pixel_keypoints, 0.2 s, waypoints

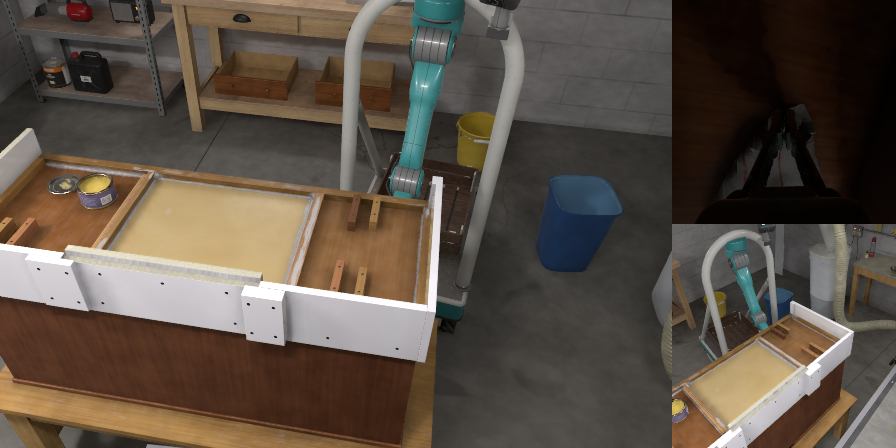R 72 406 1827, -19 92 33, -97 -14 -19, 1. Camera 2016, 2 -75 -66

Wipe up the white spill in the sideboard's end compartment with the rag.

R520636503514685503510685504
